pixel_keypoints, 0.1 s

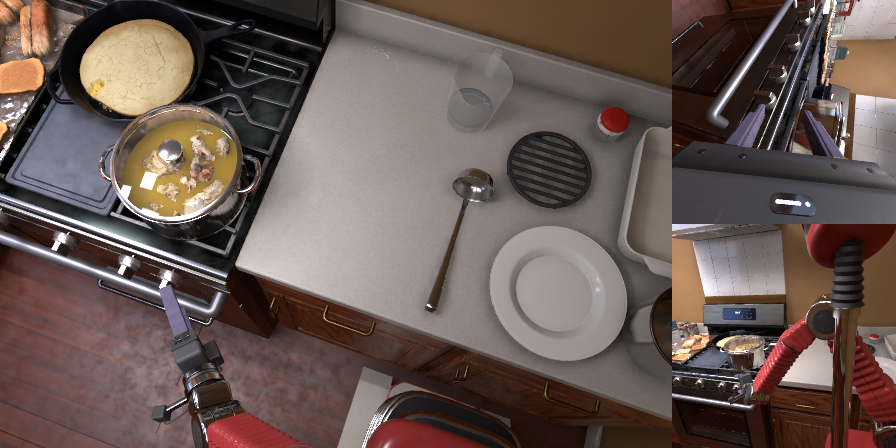R -311 154 1071, -45 -65 61, -10 -64 -76, 70. Camera 1123, 0 -33 -94

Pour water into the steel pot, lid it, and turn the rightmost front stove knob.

R357700529352636525333607522
